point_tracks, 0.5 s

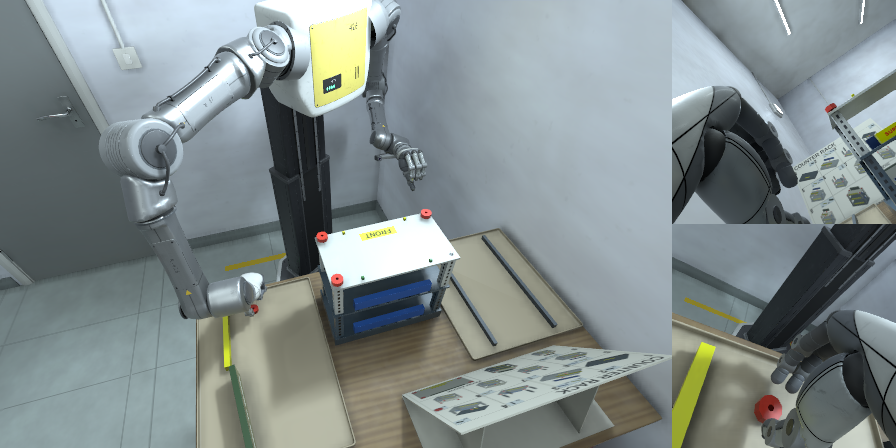R -232 221 963, 2 70 71, 3 -71 70, 34, tips 14 26 134, 26 75 135, 7 76 135, -11 43 71. L 256 -141 1134, 18 92 -34, -5 35 93, 19, tips 12 -8 134, 22 -42 120, 5 -43 116, -11 -41 115. Base. Camera 871, -2 -71 -71
0: (242.1, 277.3, 0.878)
1: (249.1, 311.7, 0.944)
2: (253.1, 294.7, 0.982)
3: (0.014, 0.026, 0.134)
4: (0.026, 0.075, 0.135)
5: (0.007, 0.076, 0.135)
6: (-0.011, 0.043, 0.071)
10: (404.4, 148.4, 1.174)
11: (412.0, 182.5, 1.152)
12: (415.2, 177.0, 1.116)
13: (0.012, -0.008, 0.134)
14: (0.022, -0.042, 0.120)
15: (0.005, -0.043, 0.116)
16: (-0.011, -0.041, 0.115)
base: (0.000, 0.000, 0.000)

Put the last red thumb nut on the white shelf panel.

0: (243.8, 281.3, 0.891)
1: (250.6, 315.0, 0.957)
2: (254.4, 298.1, 0.995)
10: (404.4, 148.5, 1.174)
11: (412.1, 182.6, 1.152)
12: (415.2, 177.0, 1.116)
13: (0.011, -0.008, 0.134)
14: (0.021, -0.042, 0.120)
